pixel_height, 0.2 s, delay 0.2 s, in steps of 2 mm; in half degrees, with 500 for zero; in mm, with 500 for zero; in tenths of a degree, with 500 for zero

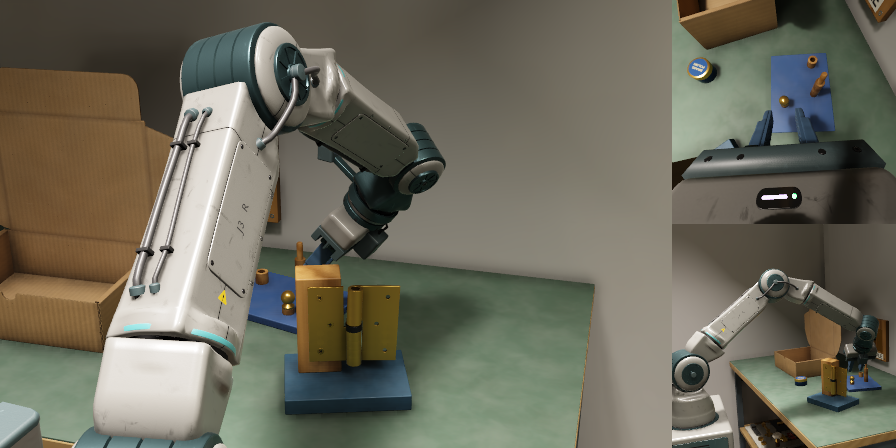R -36 542 1174, -54 78 30, 48 0 88, 32. Base. Camera 1494, 0 38 93, 100 1 0

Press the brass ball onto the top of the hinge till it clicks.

R303270472500506500500 B500500500
